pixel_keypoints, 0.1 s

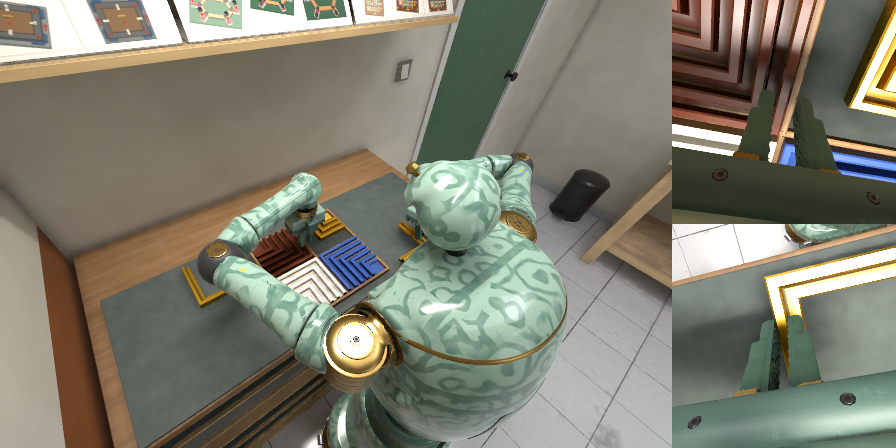R 282 36 1003, 6 81 58, -79 39 -47, 9. L -96 51 936, -7 70 71, 79 -39 46, 18. Base. Camera 773, 7 -70 -71

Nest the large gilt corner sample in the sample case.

R586463487584508485579511490 L465476482472515485459524481 B500500500
